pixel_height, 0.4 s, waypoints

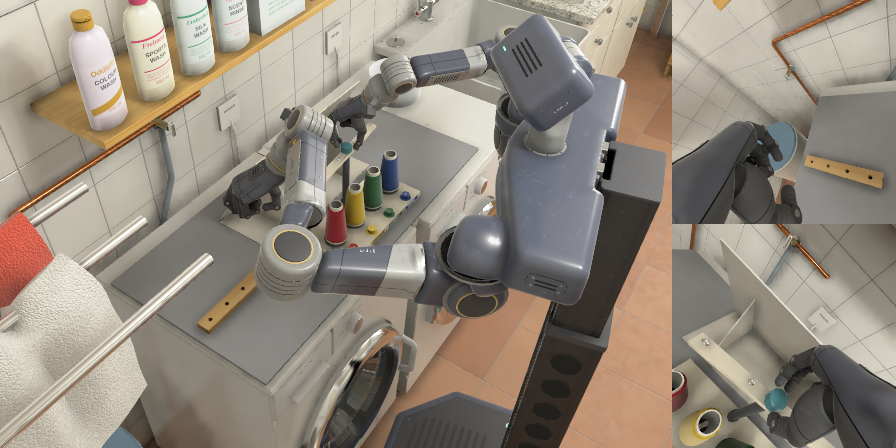R 28 997 1305, 1 100 0, -92 1 39, 31, tips 15 24 124, 24 70 125, 6 70 125, -10 41 60, -22 40 55. L -162 929 984, 0 100 0, 99 0 16, 18, tips 17 -24 107, 17 -70 108, 6 -43 74, -10 -40 66, -21 -39 60. Base. Camera 1229, 0 70 72, 100 0 0

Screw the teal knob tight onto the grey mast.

R346142231499422501500t500500500i500500500m500500500r500499505l501498503 L254213300500500500501t500500500i500499499m500500499r500500499l500500500 B500500500
